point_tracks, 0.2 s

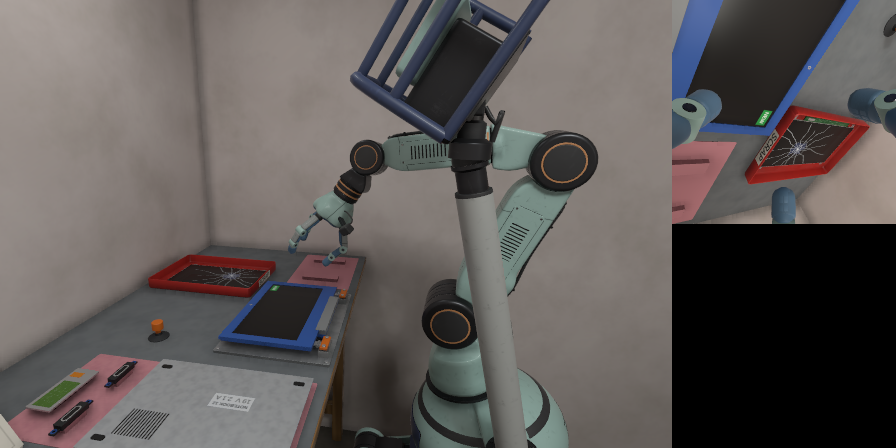R -64 56 845, -55 78 31, -82 -57 0, 89, tips 0 -52 146, 46 26 146, -46 26 147. Base. Camera 435, 2 -97 -26
0: (335.7, 206.2, 0.808)
1: (326.6, 260.3, 0.846)
2: (288.5, 233.5, 0.845)
3: (0.000, -0.052, 0.146)
4: (0.046, 0.026, 0.146)
5: (-0.046, 0.026, 0.147)
base: (0.000, 0.000, 0.000)

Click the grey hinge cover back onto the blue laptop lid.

0: (336.2, 201.6, 0.808)
1: (323.0, 254.8, 0.847)
2: (286.5, 225.1, 0.844)
3: (0.000, -0.053, 0.147)
5: (-0.046, 0.026, 0.146)
